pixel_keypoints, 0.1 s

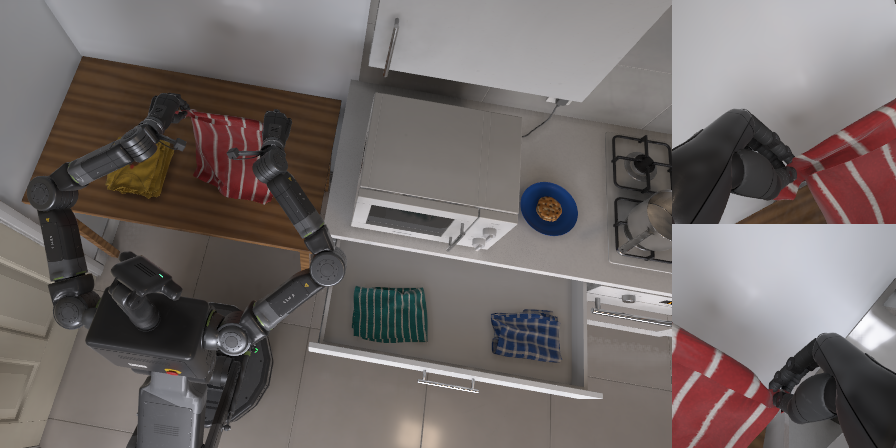R -188 -293 1431, -9 -21 97, 14 -97 -20, 0, tips 12 38 124, 24 49 125, 5 55 126, -10 43 56, -22 42 51. L -446 -336 1432, 17 -16 97, -18 96 19, 0, tips 15 -39 124, 21 -52 126, 3 -52 126, -13 -47 122, -28 -49 109. Base. Camera 2441, 5 -34 -94

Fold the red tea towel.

R431359473432360475433348474t508538480i495483491m500481489r500500500l500500500 L322332474343336475344326474t506463480i499522489m502511493r500500500l500500500 B500500500
